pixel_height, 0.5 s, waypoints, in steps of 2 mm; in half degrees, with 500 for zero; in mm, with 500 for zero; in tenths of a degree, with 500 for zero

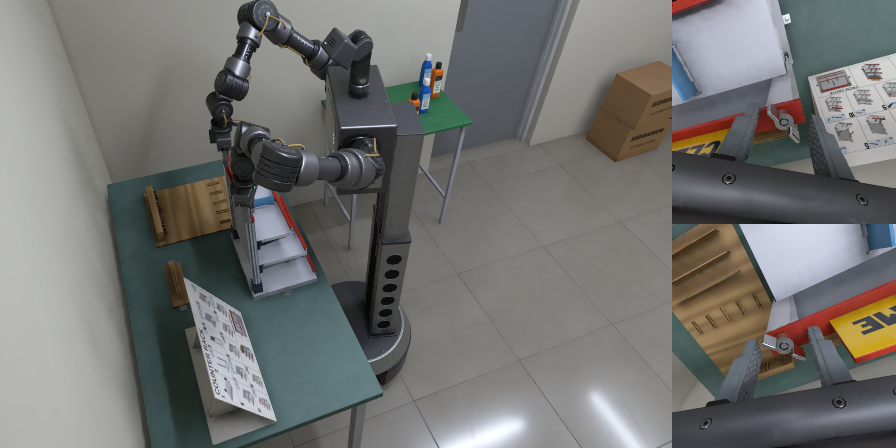R -339 1172 1444, -1 100 0, 19 0 -98, 47. L -234 1172 1185, -1 100 0, -12 -1 -99, 47. Base. Camera 2428, 2 72 70, 100 -3 0

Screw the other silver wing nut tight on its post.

R225158628500501500459 L248212628500500500460 B500500500
